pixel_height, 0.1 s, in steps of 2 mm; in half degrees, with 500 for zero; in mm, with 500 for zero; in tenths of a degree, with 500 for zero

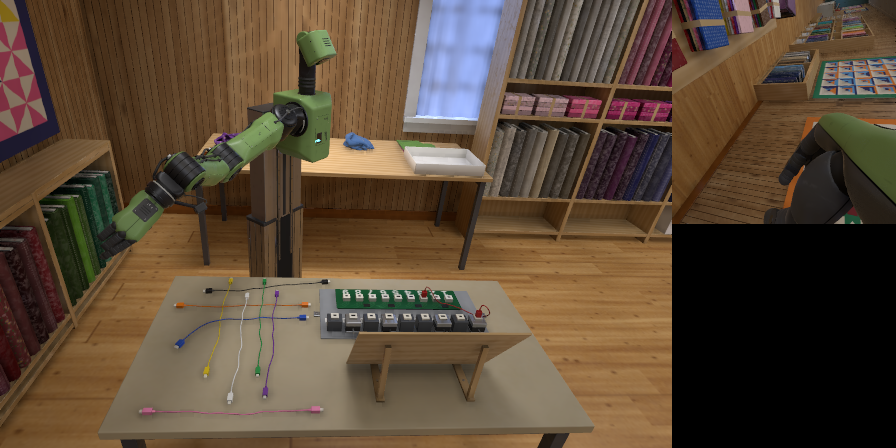R -445 476 723, -75 66 1, -1 0 -100, 15, tips 15 26 124, 15 68 125, 7 44 74, -10 40 66. Base. Camera 1801, 3 47 88, 100 -6 0

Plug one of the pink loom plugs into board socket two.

R110248662500500500499t500500500i500500500m500500499r500500500 B528500483
